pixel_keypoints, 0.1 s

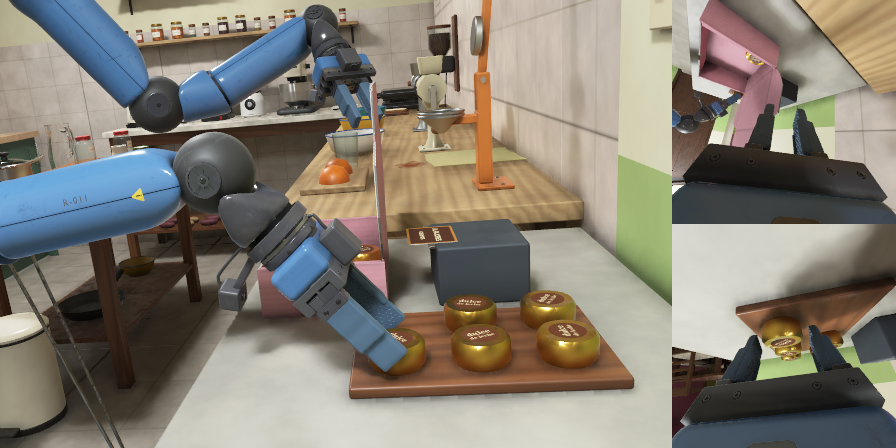R 49 106 587, 72 68 12, 8 -26 96, 67. L 48 -178 1011, 36 81 -45, 90 -18 40, 29. Base. Camera 293, -9 -97 -25

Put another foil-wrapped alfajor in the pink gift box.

R466546503556700507555645499 L502263500 B500500500
